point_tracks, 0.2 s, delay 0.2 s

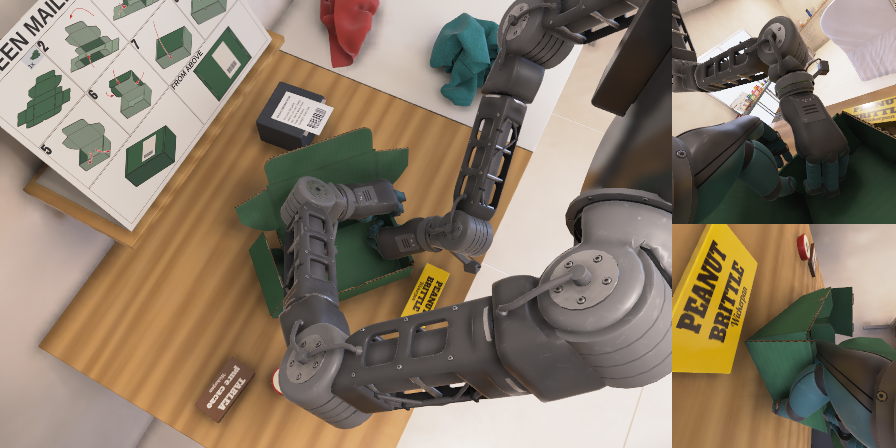R 112 18 1220, -10 -27 96, -92 40 2, 16, tips 14 30 125, 20 60 124, 4 62 125, -12 58 121. L 89 -22 1165, 17 16 97, -93 35 11, 21, tips 15 -29 124, 24 -65 125, 6 -64 125, -10 -40 66. Base. Camera 1138, -4 -42 -91
0: (402.2, 250.7, 1.105)
1: (397.9, 228.5, 1.220)
2: (381.7, 235.5, 1.220)
3: (0.014, 0.030, 0.125)
4: (0.020, 0.060, 0.124)
5: (0.004, 0.062, 0.125)
6: (-0.012, 0.058, 0.121)
10: (374.2, 199.2, 1.048)
11: (371.1, 215.3, 1.167)
12: (390.9, 207.9, 1.163)
13: (0.015, -0.029, 0.124)
14: (0.024, -0.065, 0.125)
15: (0.006, -0.064, 0.125)
16: (-0.010, -0.040, 0.066)
base: (0.000, 0.000, 0.000)

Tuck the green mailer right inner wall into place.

0: (403.6, 251.3, 1.109)
1: (398.0, 229.1, 1.223)
2: (384.1, 235.1, 1.223)
3: (0.015, 0.037, 0.122)
4: (0.021, 0.060, 0.124)
5: (0.004, 0.060, 0.124)
10: (375.6, 202.9, 1.058)
11: (371.2, 218.6, 1.176)
12: (390.7, 211.5, 1.173)
13: (0.015, -0.028, 0.124)
14: (0.023, -0.063, 0.126)
